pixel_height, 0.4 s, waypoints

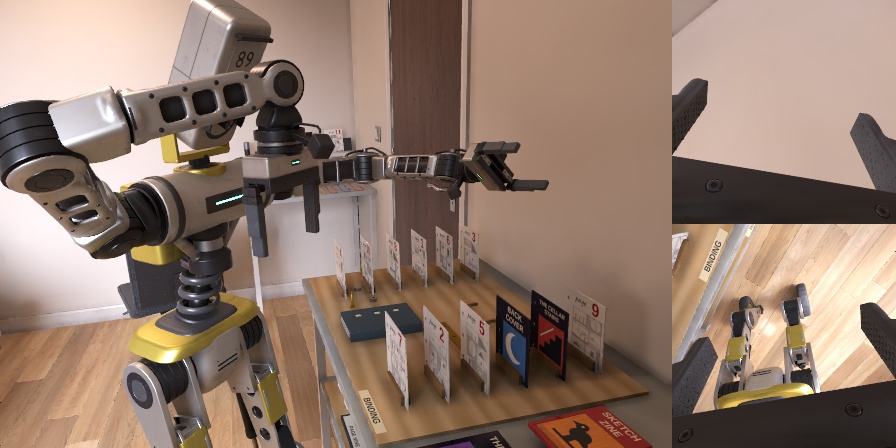R -80 205 675, 0 100 0, -54 0 -84, 110. L 370 178 967, 55 -11 -83, 63 70 32, 110. Base. Camera 604, -1 27 96, 100 5 0

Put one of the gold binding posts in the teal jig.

L519198376536530471500 B500500500
